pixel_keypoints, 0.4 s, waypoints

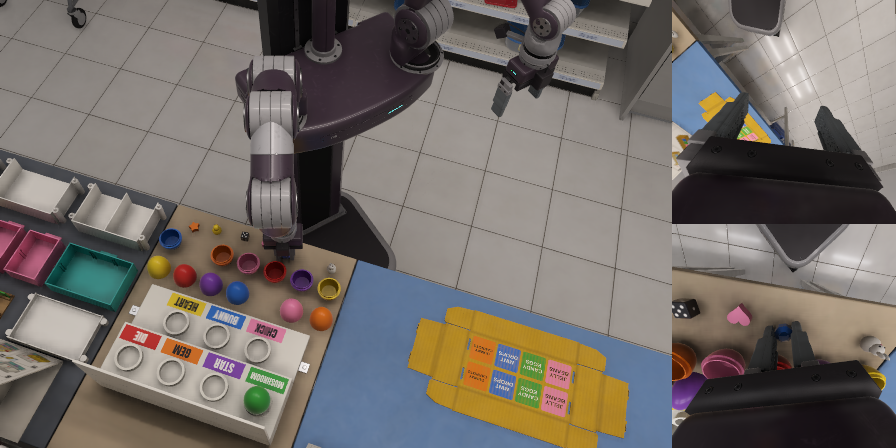R -131 77 1548, -2 48 88, 100 -1 3, 24. L 390 -269 1294, -3 49 87, 85 -44 28, 94. Base. Camera 1405, 3 -49 -87

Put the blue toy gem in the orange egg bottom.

R440499476436533477450533477 L696253500698298500658329500 B500500500
